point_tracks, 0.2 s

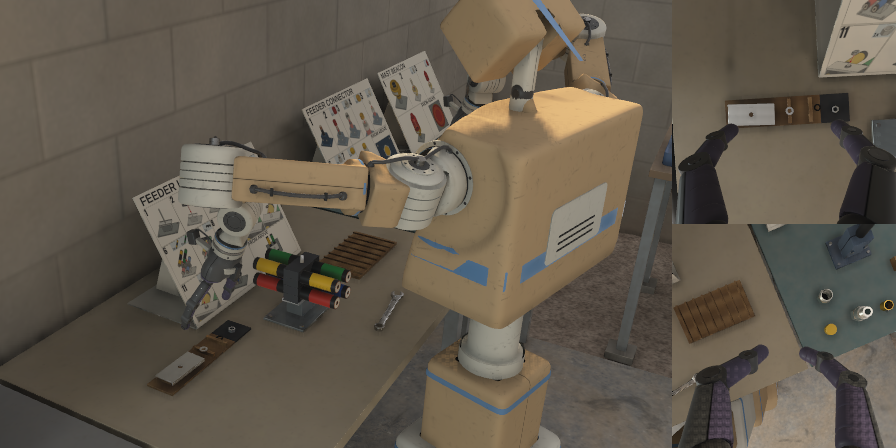R 284 -159 1893, -24 73 64, 80 -23 56, 34, tips 0 -26 146, 0 25 146. L -244 159 1455, -34 76 55, 49 -36 80, 105, tips 0 61 146, 0 -60 147. Base. Camera 894, 4 -90 -43
0: (467.4, 118.8, 1.816)
1: (442.4, 160.4, 1.878)
2: (458.1, 156.4, 1.908)
3: (0.000, -0.026, 0.146)
4: (0.000, 0.025, 0.146)
10: (222.4, 260.1, 1.389)
11: (226.1, 292.5, 1.505)
12: (184.9, 322.0, 1.406)
13: (0.000, 0.061, 0.146)
14: (0.000, -0.060, 0.147)
base: (0.000, 0.000, 0.000)

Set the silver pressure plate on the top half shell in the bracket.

0: (467.4, 118.7, 1.816)
1: (442.4, 160.3, 1.878)
2: (458.0, 156.4, 1.908)
3: (0.000, -0.025, 0.146)
10: (203.6, 282.7, 1.369)
11: (208.6, 313.4, 1.485)
12: (164.9, 344.7, 1.386)
14: (0.000, -0.061, 0.147)
